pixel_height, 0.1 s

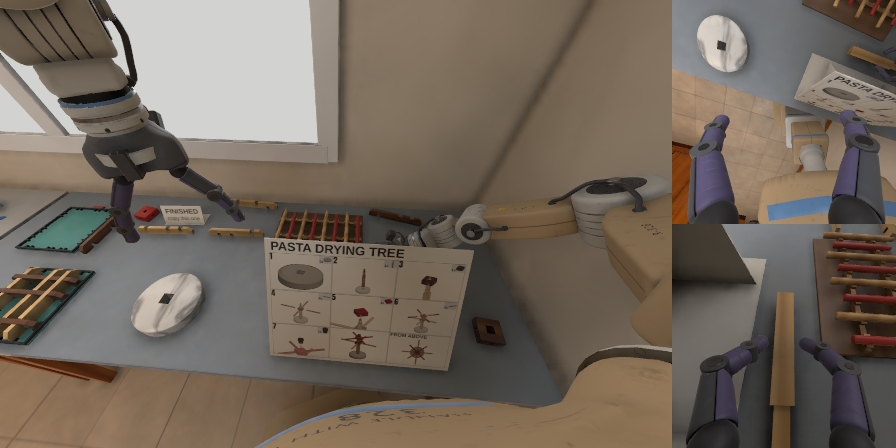R 92 562 380, -76 65 3, 5 0 100, 36, tips 0 -27 146, 0 26 147. L -228 243 238, 0 100 0, 96 0 29, 126, tips 0 75 146, 0 -74 147. Base. Camera 616, 0 72 70, 100 0 0

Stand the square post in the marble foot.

R367264050500500500501t500500500i500500500 L185223373 B500500500
